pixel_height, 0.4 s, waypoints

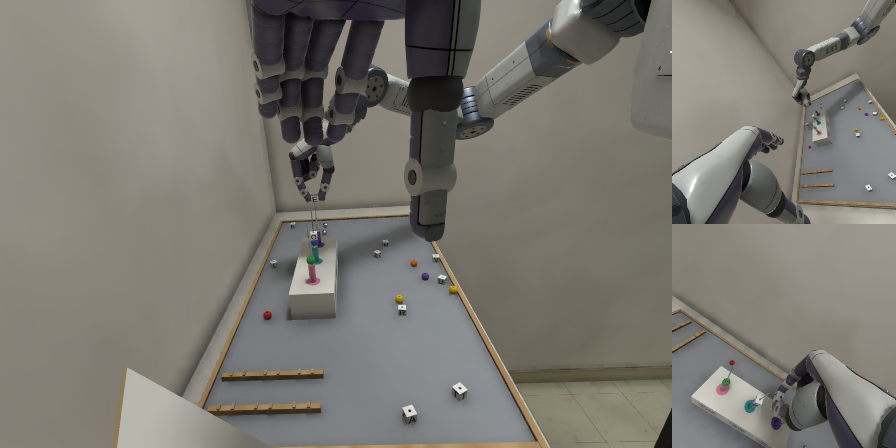R -57 200 624, 0 100 -9, -100 0 -1, 3, tips 15 33 124, 16 57 126, 7 45 63, -10 43 55, -22 41 51. L 16 45 198, -11 97 23, 39 26 -88, 96, tips 15 12 123, 21 -106 124, 4 -106 125, -13 -107 122, -28 -104 102. Base. Camera 408, -3 39 92, 100 7 0

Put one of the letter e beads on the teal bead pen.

R309201196500487501497t502512496i502489496m500500500r500500500l501499500 L366159364 B500501500
